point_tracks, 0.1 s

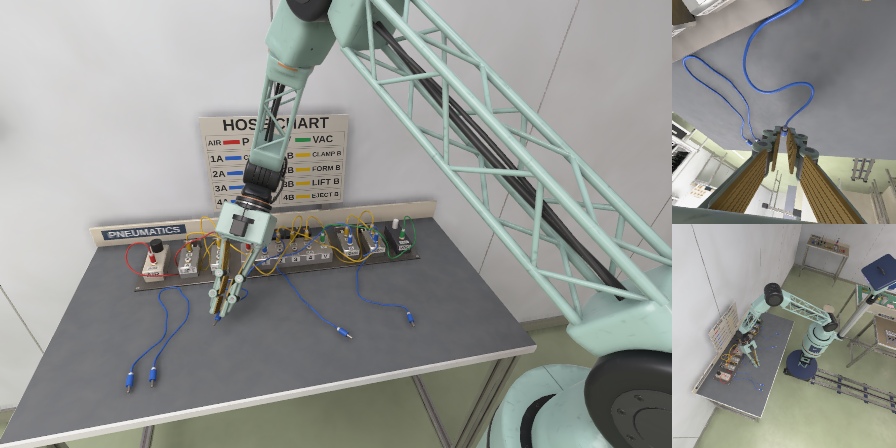R -273 194 854, -28 96 -10, 96 27 -8, 12. Base. Camera 721, 5 -83 -56
0: (236.2, 255.8, 0.866)
1: (214.6, 302.3, 0.856)
2: (227.1, 306.2, 0.853)
base: (0.000, 0.000, 0.000)

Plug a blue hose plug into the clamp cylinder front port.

0: (234.5, 246.1, 0.840)
1: (215.3, 292.7, 0.846)
2: (223.3, 295.4, 0.846)
